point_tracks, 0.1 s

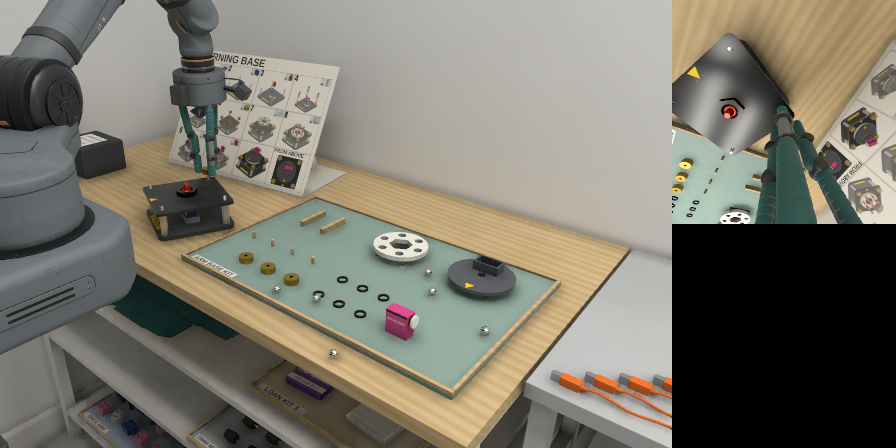R -268 -121 1237, 0 90 43, -56 -36 75, 23. Camera 1319, 1 -90 -43
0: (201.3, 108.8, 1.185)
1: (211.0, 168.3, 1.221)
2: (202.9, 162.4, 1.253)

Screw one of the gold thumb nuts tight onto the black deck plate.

0: (201.7, 109.5, 1.186)
1: (208.7, 167.3, 1.230)
2: (204.9, 164.5, 1.245)
